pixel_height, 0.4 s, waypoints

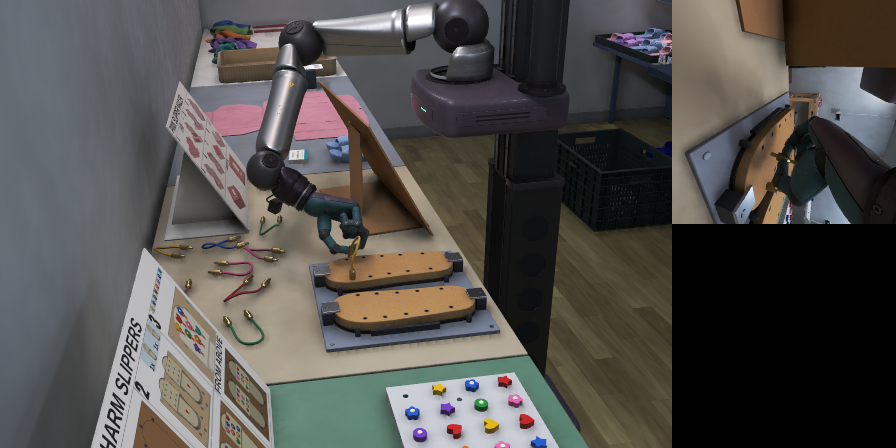R 8 632 1236, 34 69 -64, 89 -1 46, 0, tips 18 35 106, 19 55 108, 7 45 63, -10 42 56, -22 41 51. Base. Camera 689, -2 42 91, 100 4 0

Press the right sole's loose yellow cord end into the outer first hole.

R351252052480500488499t502515491i504485490m500500500r500500500l500500500 B500500500
